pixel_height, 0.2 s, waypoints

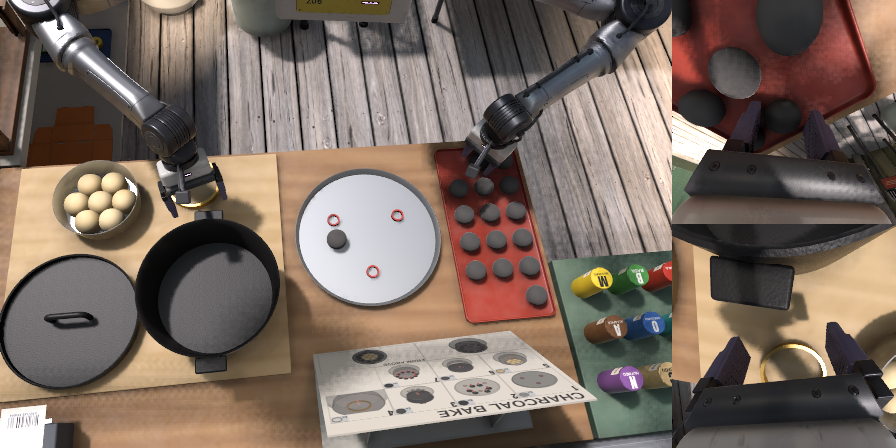R -227 986 438, 17 91 -38, -92 0 -40, 94. L 403 1041 585, 0 100 0, -72 -1 70, 54. Base. Camera 1075, 6 93 37, 100 -6 0

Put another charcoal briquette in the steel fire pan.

R197198088 L478160024500500500500
